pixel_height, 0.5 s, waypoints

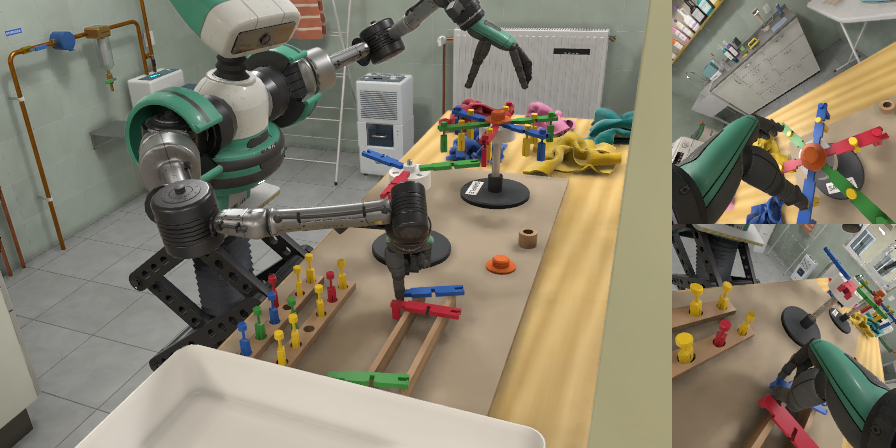R 68 586 932, -1 100 0, 7 0 100, 2, tips 15 33 124, 16 57 126, 6 44 67, -10 40 59, -21 40 54. L 324 374 1402, 0 100 -1, -97 0 25, 96, tips 15 12 123, 21 -106 124, 4 -106 125, -13 -107 122, -28 -104 102. Base. Camera 640, -3 44 90, 100 7 0

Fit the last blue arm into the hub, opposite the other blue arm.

R403265095500506500498t501511497i502489497m500500496r500501498l500501498 L496082266
